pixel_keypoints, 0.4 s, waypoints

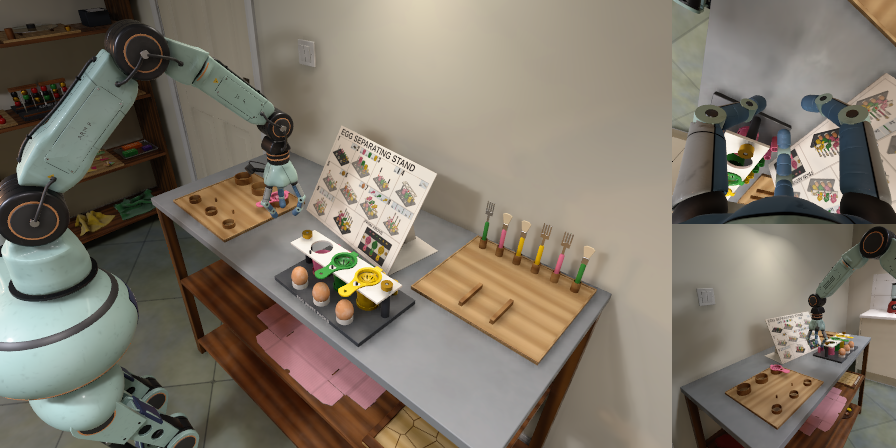R -146 -42 1229, 3 83 55, 73 -39 56, 47, tips 0 -31 146, 27 15 147, -28 16 147. Base. Camera 1596, -2 -83 -55

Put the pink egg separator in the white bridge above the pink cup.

R426409604422467601440455598t500500500i501500500m500500500 B500500500
